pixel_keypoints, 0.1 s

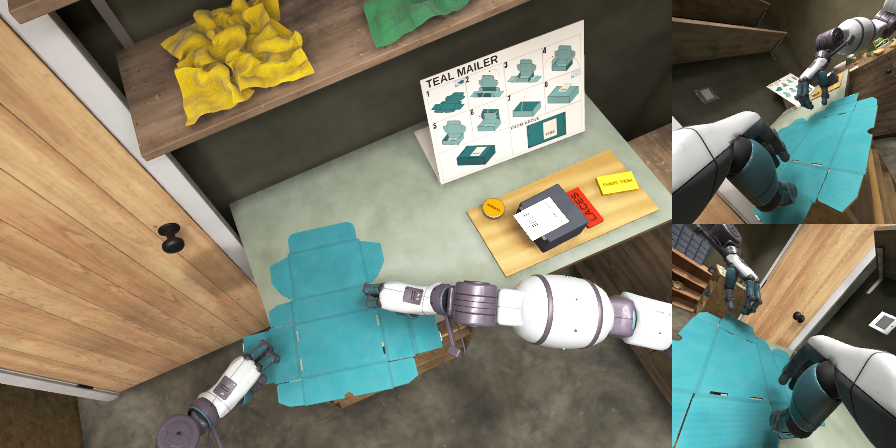R 120 192 1163, -18 25 95, -94 -34 -9, 44, tips 22 24 153, 30 87 155, 6 89 154. L -161 334 1133, 35 4 93, -42 90 12, 36, tips 21 -29 153, 30 -86 155, 6 -85 154. Base. Camera 1200, -15 -42 -90

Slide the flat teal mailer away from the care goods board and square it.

R554647483551655485530644486t500505500i500496500m499496500 L397702524423696521431670519t500497499i500502499m500501500 B500500500
